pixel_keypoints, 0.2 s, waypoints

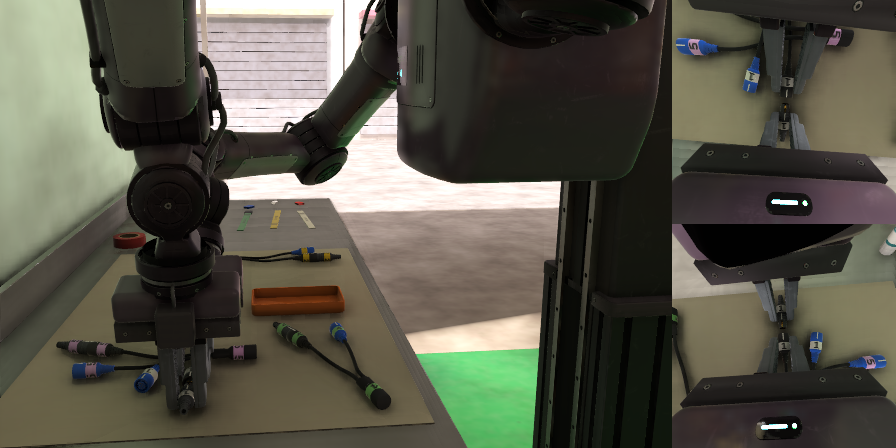R -154 152 682, 9 88 -47, -99 3 -12, 16. L -147 166 629, -1 93 36, 99 -3 13, 15. Base. Camera 1136, 0 -98 -22

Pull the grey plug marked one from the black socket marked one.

R359559503365709502346711505 L340593487360755490338757493 B501500500
